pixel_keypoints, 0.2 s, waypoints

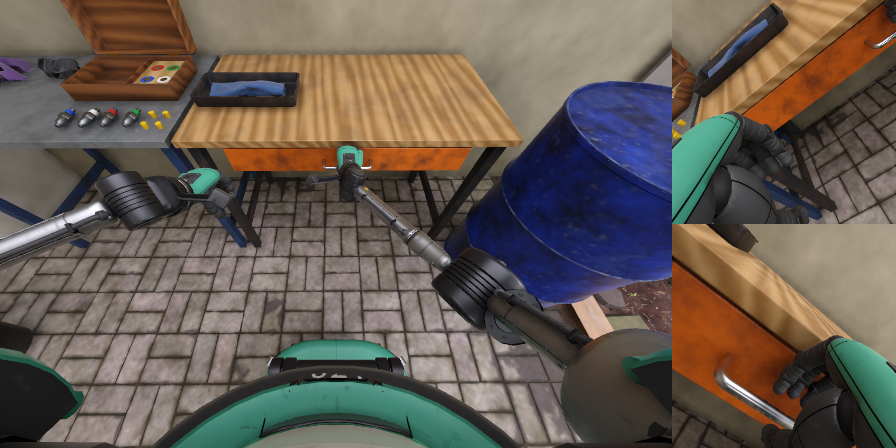R 23 -192 746, 0 4 100, -1 -100 4, 31, tips 15 25 124, 21 68 125, 4 73 125, -13 69 122, -27 71 109. L -256 -48 523, 1 40 91, 0 91 -40, 39, tips 15 -20 125, 21 -74 125, 4 -74 125, -13 -75 122, -28 -76 109. Base. Head 0 49. Camera 1256, 0 -54 -84

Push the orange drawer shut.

R508390470507424474506396476t500496500i500505500m500510501r500504500l500504500 L361422499387487498393450502t500500500i500500500m500500500r500500500l500500500 B500500500 E501501
